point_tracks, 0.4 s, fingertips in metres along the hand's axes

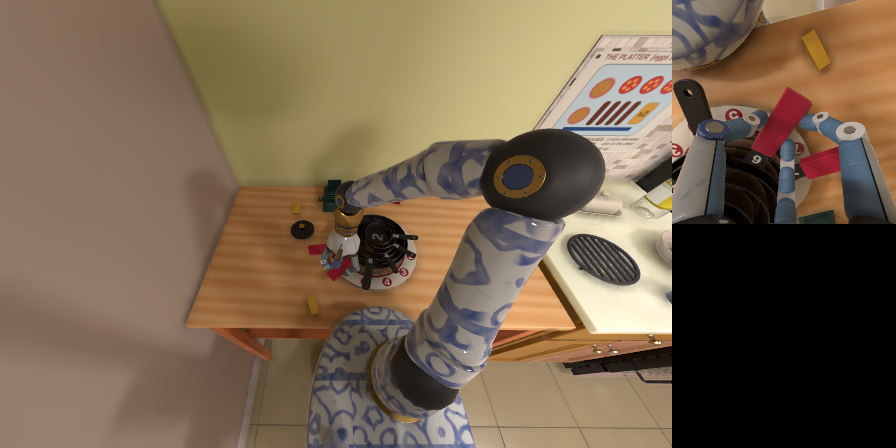R 11 126 677, -10 75 66, -72 -50 47, 37, tips 0 -29 147, 21 16 146, -17 16 145. Base. Head 0 52. Camera 707, 0 -62 -78
0: (343.3, 236.7, 0.598)
1: (345.5, 270.5, 0.663)
2: (331.8, 259.4, 0.690)
3 thumb: (0.000, -0.029, 0.147)
4 index: (0.021, 0.016, 0.146)
5 middle: (-0.017, 0.016, 0.145)
base: (0.000, 0.000, 0.000)
head: (-0.001, 0.901)

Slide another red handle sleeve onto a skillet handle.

0: (343.3, 236.8, 0.598)
1: (347.5, 272.1, 0.660)
2: (330.1, 258.1, 0.693)
3 thumb: (0.000, -0.035, 0.147)
4 index: (0.028, 0.017, 0.146)
5 middle: (-0.028, 0.018, 0.146)
